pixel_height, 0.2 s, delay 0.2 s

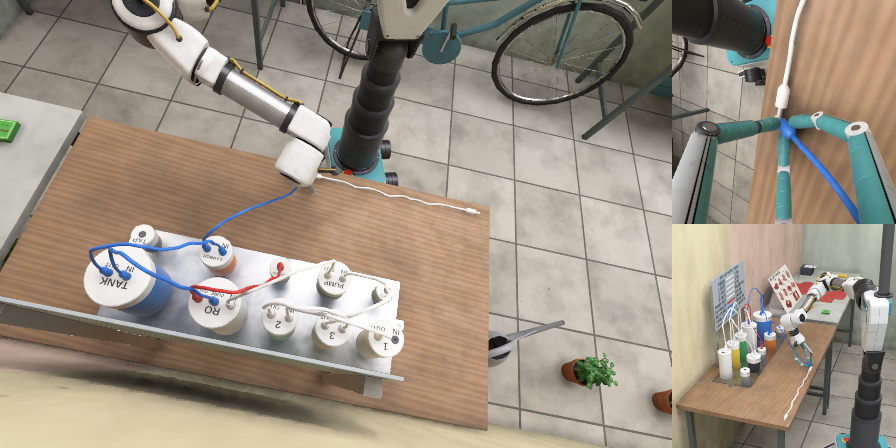R 23 887 512, 7 90 43, -49 40 -78, 11, tips 0 -11 199, 12 6 199, -10 6 199. Base. Camera 909, 12 92 38, 99 -13 0

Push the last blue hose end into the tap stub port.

R304172032500500500489t500515493i479489491m520489491 B500500500
